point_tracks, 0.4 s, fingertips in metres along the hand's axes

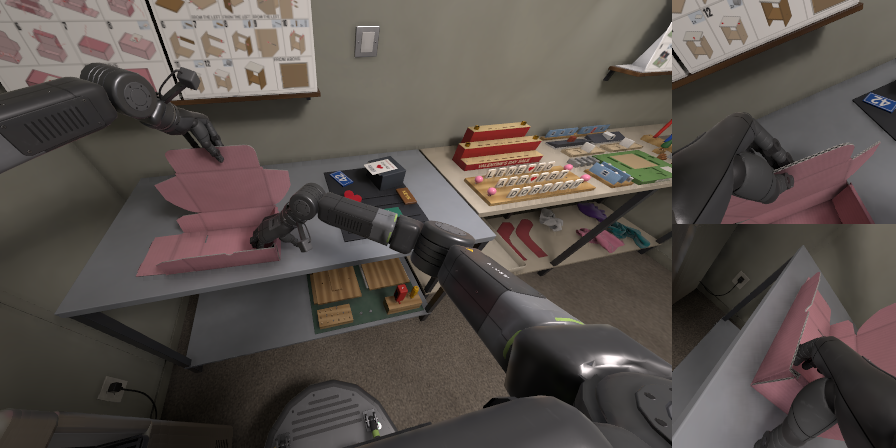R -175 69 674, -5 50 87, -99 12 -12, 96, tips 15 -12 123, 21 96 127, 4 106 125, -12 107 121, -28 103 103. L -294 -181 577, 32 59 74, 19 72 -66, 0, tips 9 -35 125, 21 -45 124, 5 -49 123, -12 -48 122, -27 -49 109. Base. Head -12 44. Camera 1381, 1 -68 -73
0: (268.7, 226.4, 0.570)
1: (296.4, 243.4, 0.681)
2: (257.1, 248.3, 0.667)
3 thumb: (0.015, -0.012, 0.123)
4 index: (0.021, 0.096, 0.127)
5 middle: (0.004, 0.106, 0.125)
6 ring: (-0.012, 0.107, 0.121)
7 little: (-0.028, 0.103, 0.103)
10: (182.4, 107.2, 0.488)
11: (220.3, 154.6, 0.570)
12: (221.5, 150.6, 0.584)
13 thumb: (0.009, -0.035, 0.125)
14 index: (0.021, -0.045, 0.124)
15 middle: (0.005, -0.049, 0.123)
16 ring: (-0.012, -0.048, 0.122)
17 little: (-0.027, -0.049, 0.109)
base: (0.000, 0.000, 0.000)
head: (-0.209, 0.777)

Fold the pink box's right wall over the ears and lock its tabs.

0: (264.0, 214.5, 0.547)
1: (293.7, 234.8, 0.656)
2: (252.9, 239.2, 0.643)
3 thumb: (0.015, -0.013, 0.123)
4 index: (0.021, 0.094, 0.127)
6 ring: (-0.013, 0.106, 0.122)
7 little: (-0.028, 0.104, 0.102)
10: (184.8, 108.9, 0.491)
11: (222.3, 155.8, 0.573)
12: (223.4, 151.8, 0.586)
13 thumb: (0.010, -0.074, 0.105)
14 index: (0.018, -0.019, 0.108)
15 middle: (0.005, -0.047, 0.122)
16 ring: (-0.011, -0.043, 0.120)
17 little: (-0.027, -0.048, 0.109)
